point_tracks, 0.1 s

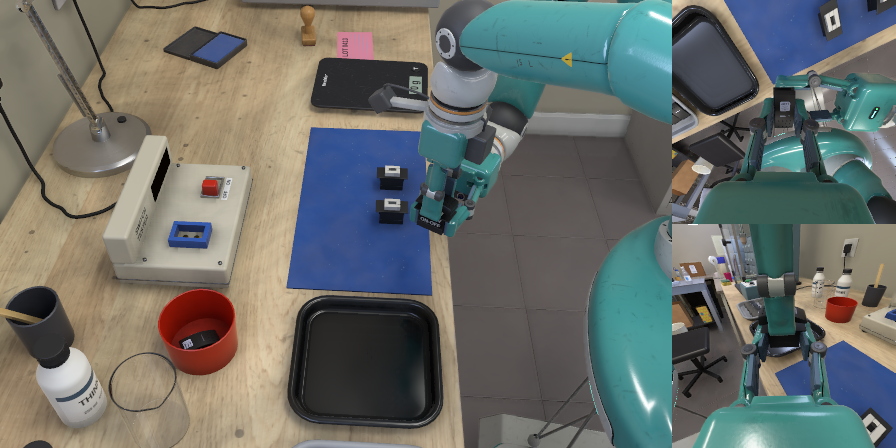R 131 -11 849, -53 61 -58, -85 -38 38, 38. L 131 -31 825, -3 70 72, 54 -59 60, 23. Camera 721, 0 -70 -72
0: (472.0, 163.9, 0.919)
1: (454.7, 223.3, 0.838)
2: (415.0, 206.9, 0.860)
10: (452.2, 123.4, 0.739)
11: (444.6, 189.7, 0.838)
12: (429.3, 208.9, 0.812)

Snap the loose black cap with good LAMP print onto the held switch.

0: (472.6, 162.2, 0.917)
1: (452.2, 219.1, 0.837)
2: (418.8, 205.4, 0.855)
10: (451.4, 131.3, 0.746)
11: (440.3, 201.6, 0.837)
12: (433.4, 210.4, 0.825)
